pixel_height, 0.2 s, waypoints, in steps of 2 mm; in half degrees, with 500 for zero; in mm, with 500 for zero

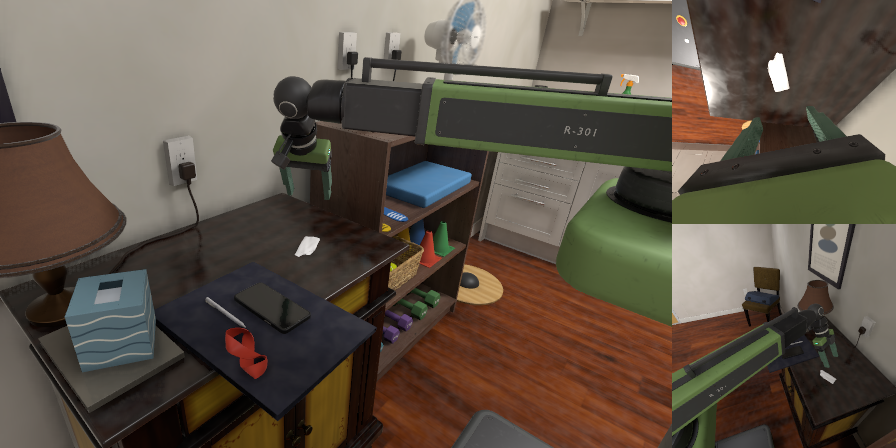R -47 359 886, 9 88 46, -98 0 19, 76. Camera 1358, 2 45 89, 100 -4 0

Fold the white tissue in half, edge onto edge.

done
